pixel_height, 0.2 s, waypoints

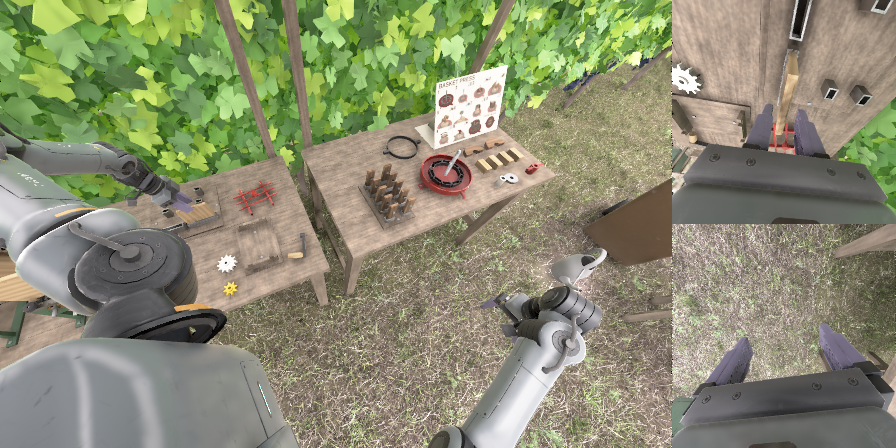R 464 681 76, 0 100 0, -54 0 84, 94. L -559 696 481, 24 97 10, -39 0 92, 32. Base. Head 57 60. Camera 824, 0 87 50, 100 0 0

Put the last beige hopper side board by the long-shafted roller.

R501320144 L190207104500500500490 B500500500 E496499
